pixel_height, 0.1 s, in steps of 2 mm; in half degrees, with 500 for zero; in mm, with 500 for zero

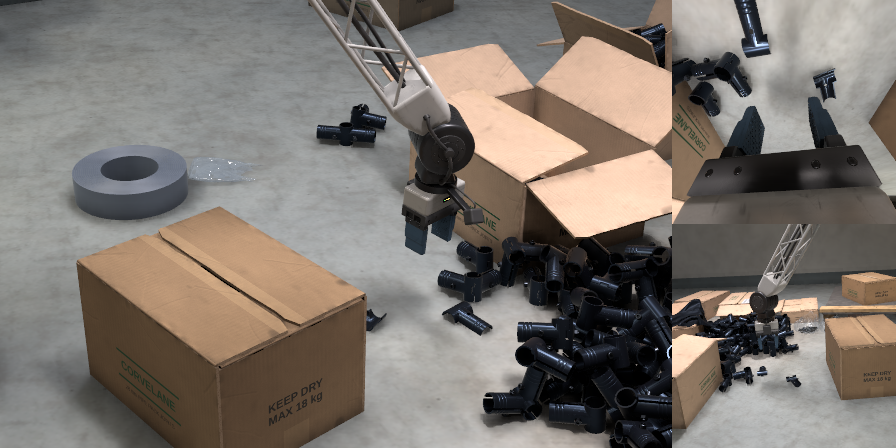R 161 928 1641, -6 100 5, -71 -1 -70, 56. Camera 1085, 0 48 88, 100 -1 0

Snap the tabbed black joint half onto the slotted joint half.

R442249066501503500500
